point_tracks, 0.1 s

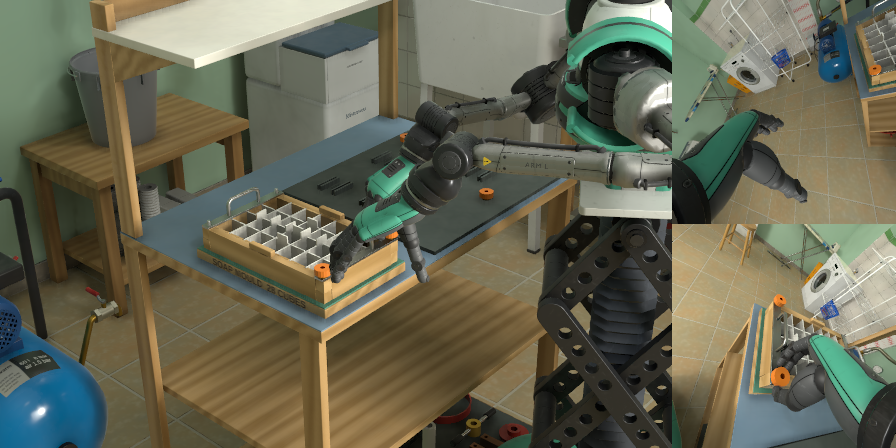R 101 10 1989, 3 88 48, -91 22 -35, 30, tips 13 24 124, 24 69 125, 6 68 125, -9 40 61, -21 40 55. L 65 67 1507, 3 88 47, 97 8 -21, 96, tips 15 12 123, 21 -106 124, 4 -106 125, -13 -107 122, -28 -104 102. Base. Camera 1833, -3 -88 -47
0: (388.8, 170.9, 1.931)
1: (400.7, 225.5, 1.998)
2: (377.0, 231.4, 1.980)
3: (0.013, 0.024, 0.124)
4: (0.024, 0.069, 0.125)
5: (0.006, 0.068, 0.125)
6: (-0.009, 0.040, 0.061)
7: (-0.021, 0.040, 0.055)
10: (380.1, 194.6, 1.451)
11: (421.0, 273.9, 1.495)
12: (340.8, 266.5, 1.519)
13: (0.015, 0.012, 0.123)
14: (0.021, -0.106, 0.124)
15: (0.004, -0.106, 0.125)
16: (-0.013, -0.107, 0.122)
17: (-0.028, -0.104, 0.102)
base: (0.000, 0.000, 0.000)

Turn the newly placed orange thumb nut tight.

0: (388.8, 170.8, 1.932)
1: (396.1, 223.3, 2.007)
2: (381.5, 234.0, 1.971)
3: (0.014, 0.024, 0.124)
5: (0.006, 0.069, 0.125)
6: (-0.009, 0.040, 0.062)
7: (-0.021, 0.040, 0.057)
10: (379.8, 195.0, 1.451)
11: (420.8, 274.3, 1.495)
12: (340.6, 266.9, 1.519)
